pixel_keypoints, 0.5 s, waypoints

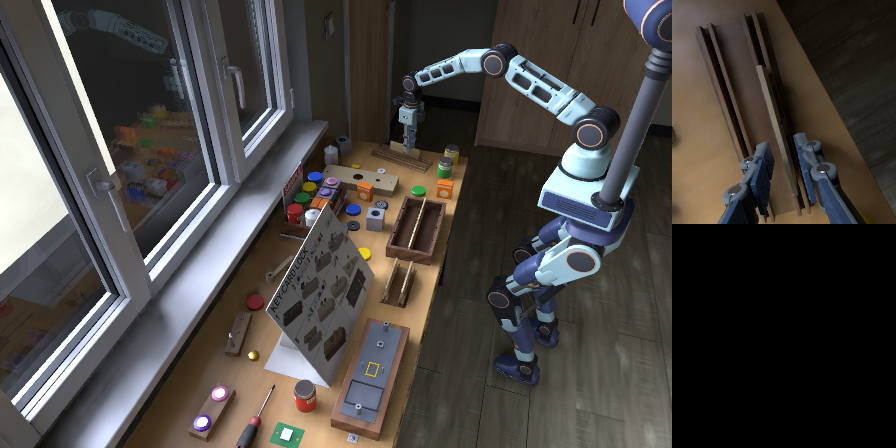R 297 -319 2092, 4 74 67, 57 -56 60, 26. Base. Camera 1214, -3 -75 -66

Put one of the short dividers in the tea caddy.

R574343500571383504573379496
